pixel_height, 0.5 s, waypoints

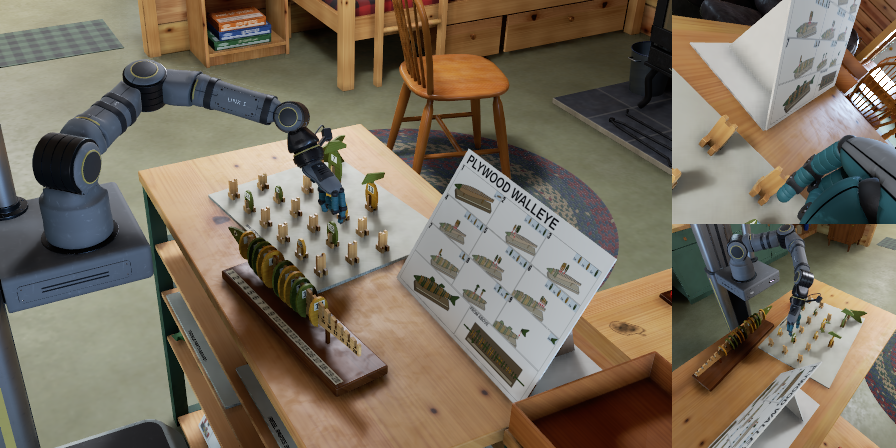R -7 970 1578, 6 100 4, 58 0 -82, 28, tips 12 12 104, 13 67 105, 5 37 62. Base. Camera 1059, 0 53 85, 100 0 0

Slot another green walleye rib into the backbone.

R332229048500503501501t500500500i500500500m500500500
